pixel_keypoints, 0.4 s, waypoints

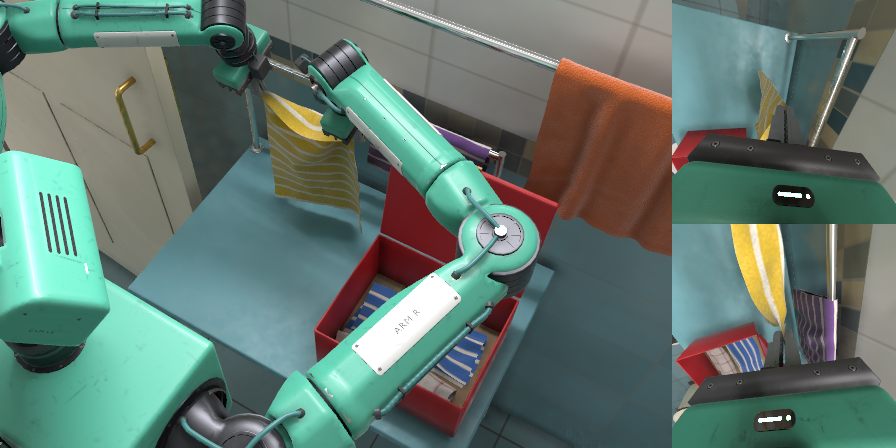R 40 -159 1314, 17 33 93, 50 -84 21, 4. L -143 -251 1383, 17 35 92, 51 -83 22, 2. Base. Camera 1328, -1 -57 -82

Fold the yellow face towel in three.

R513300492519361493528341494 L404230493426278493421289494 B500500500
